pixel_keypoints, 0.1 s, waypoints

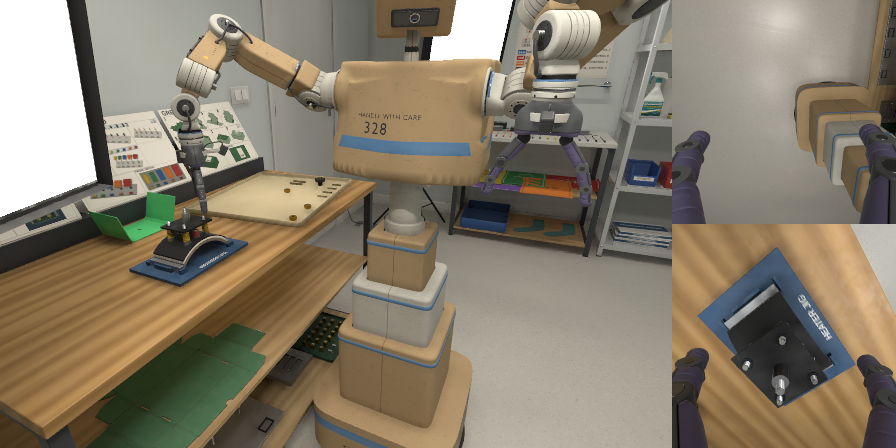R -357 -64 1017, 2 93 37, 42 33 -85, 126, tips 0 -75 146, 0 73 147. L 332 -53 644, 2 92 38, -89 -16 42, 126, tips 0 75 146, 0 -74 147. Base. Camera 485, -2 -93 -38

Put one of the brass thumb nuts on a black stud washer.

R356379518358437508369456529t500513500i500488500 L710341500650443500747459500 B500500500
